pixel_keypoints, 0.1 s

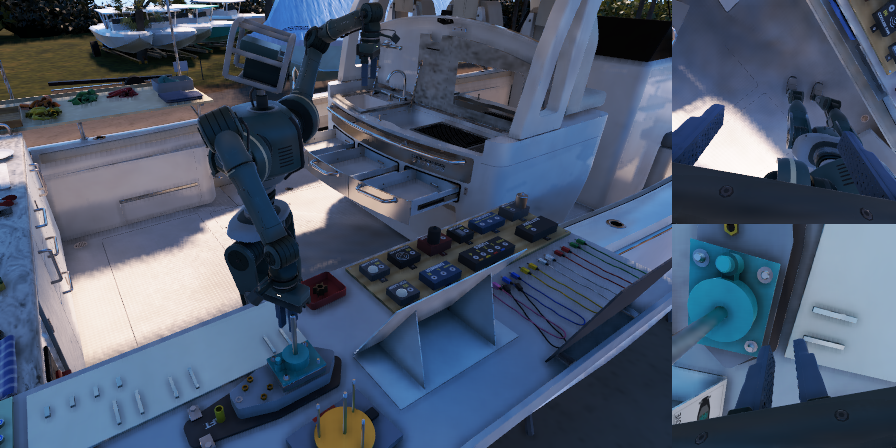R -117 242 1046, 1 86 50, -87 -24 43, 20. L 116 -512 1525, 0 86 51, -31 48 -82, 110. Base. Camera 865, 0 -86 -51

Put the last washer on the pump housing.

R431593484441657485428647486 L533228500 B500500500
